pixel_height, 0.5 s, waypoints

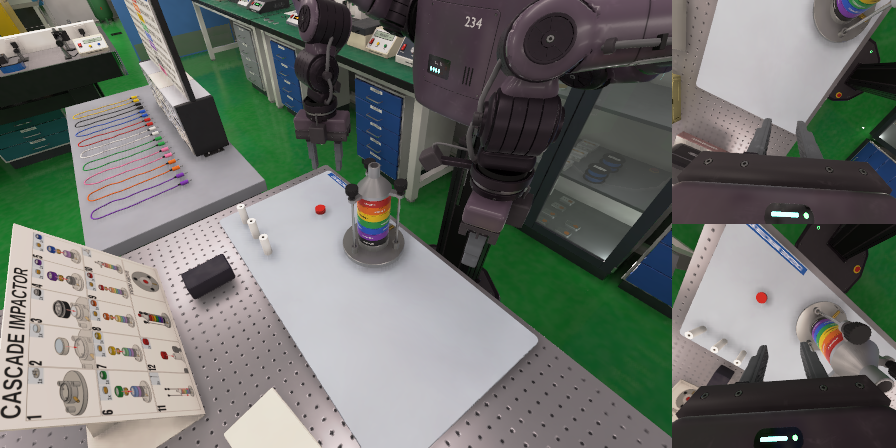R -52 422 633, 0 100 -1, 97 0 -23, 46. L 185 389 328, 0 100 0, 52 0 85, 35. Base. Camera 652, -5 70 71, 100 7 0

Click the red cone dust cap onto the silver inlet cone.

R315171157500461501500 L474247263 B500500500
